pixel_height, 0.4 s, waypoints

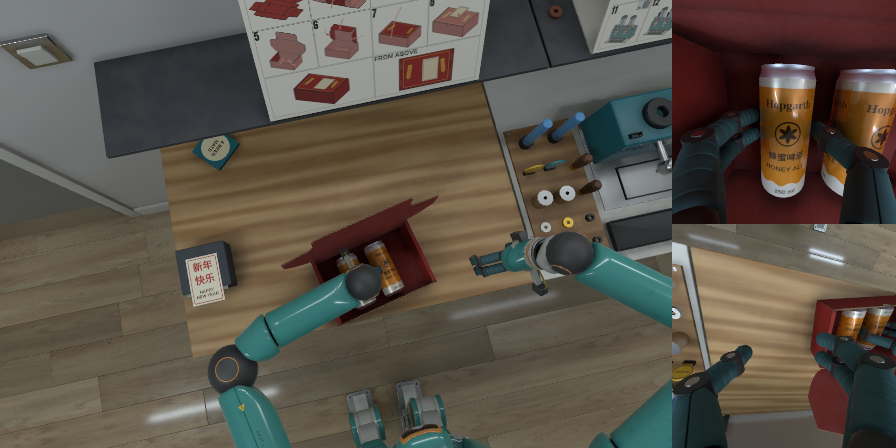R 339 1000 114, -20 97 10, -89 -14 -44, 70, tips 0 -44 146, 12 43 147, -12 43 147. L 43 1159 71, -4 100 8, 91 0 41, 54, tips 0 36 145, 12 -35 147, -12 -35 146. Base. Camera 1193, 0 98 18, 100 0 0

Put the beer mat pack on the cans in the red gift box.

R493254192500500500501t500500500i500500500m500500500 L355285134514500506500t500501500i500500500m500499500
